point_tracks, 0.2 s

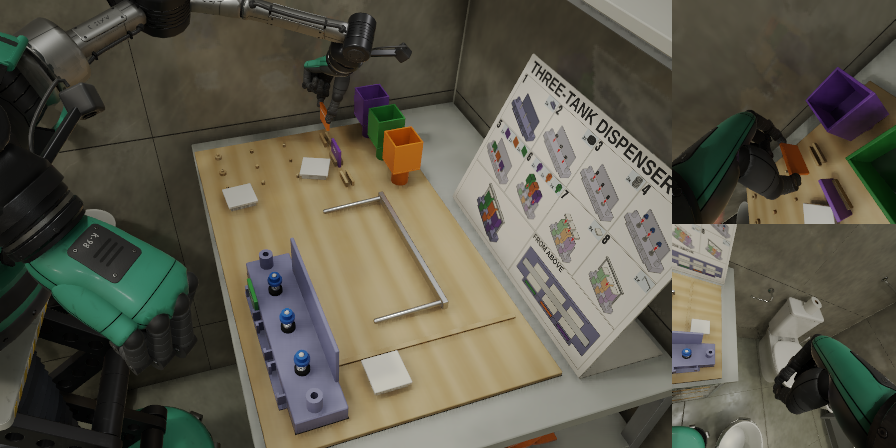R -144 101 491, -1 73 68, 95 22 -22, 0, tips 15 37 123, 18 49 125, 7 44 68, -10 41 61, -22 40 55. L -23 -235 1183, -23 76 60, 30 65 -70, 29, tips 15 -16 124, 15 -76 125, 6 -43 67, -10 -40 59, -21 -40 54. Base. Camera 729, 0 -73 -68
0: (131.9, 241.6, 0.409)
1: (154.2, 339.3, 0.493)
2: (175.2, 345.4, 0.489)
3: (0.015, 0.037, 0.123)
4: (0.018, 0.049, 0.125)
5: (0.007, 0.044, 0.068)
6: (-0.010, 0.041, 0.061)
7: (-0.022, 0.040, 0.055)
10: (337.6, 51.9, 1.110)
11: (327.4, 113.6, 1.165)
12: (320.5, 101.5, 1.200)
13: (0.015, -0.016, 0.124)
14: (0.015, -0.076, 0.125)
15: (0.006, -0.043, 0.067)
16: (-0.010, -0.040, 0.059)
17: (-0.021, -0.040, 0.054)
base: (0.000, 0.000, 0.000)

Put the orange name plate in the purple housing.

0: (131.5, 242.1, 0.409)
1: (153.8, 339.7, 0.493)
2: (174.9, 345.9, 0.489)
3: (0.015, 0.039, 0.122)
4: (0.017, 0.051, 0.125)
5: (0.007, 0.044, 0.069)
7: (-0.021, 0.040, 0.055)
10: (334.0, 52.0, 1.058)
11: (322.1, 114.6, 1.118)
12: (317.2, 105.8, 1.142)
13: (0.016, -0.028, 0.123)
14: (0.016, -0.064, 0.124)
15: (0.006, -0.043, 0.065)
16: (-0.010, -0.041, 0.058)
17: (-0.021, -0.041, 0.052)
